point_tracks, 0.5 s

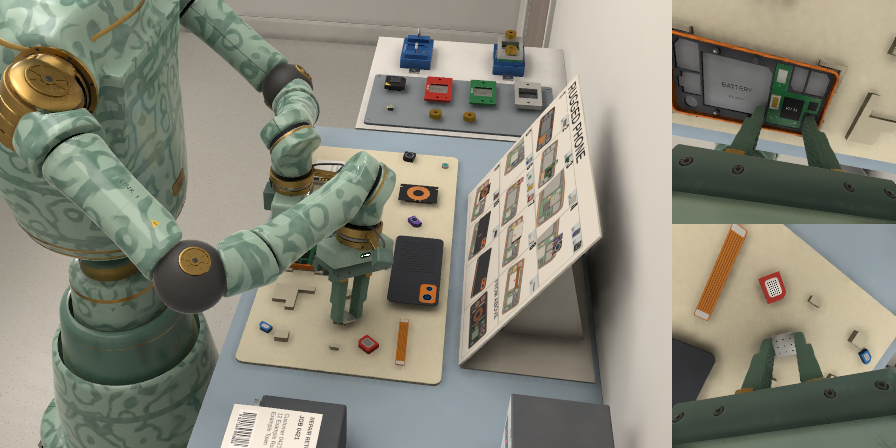R 16 132 1283, -12 91 40, -80 16 -58, 25. L -69 34 1408, 0 78 62, -16 61 -78, 45. Base. Camera 924, 0 -78 -62
0: (355.6, 239.0, 1.235)
1: (357.4, 307.1, 1.297)
2: (333.8, 313.5, 1.270)
10: (291.6, 184.5, 1.334)
11: (289.8, 255.8, 1.383)
12: (297.4, 231.1, 1.433)
base: (0.000, 0.000, 0.000)

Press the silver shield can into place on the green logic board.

0: (355.8, 239.9, 1.236)
1: (356.6, 308.2, 1.296)
2: (335.0, 314.1, 1.272)
10: (292.7, 182.9, 1.331)
11: (293.6, 245.6, 1.398)
12: (296.0, 238.1, 1.413)
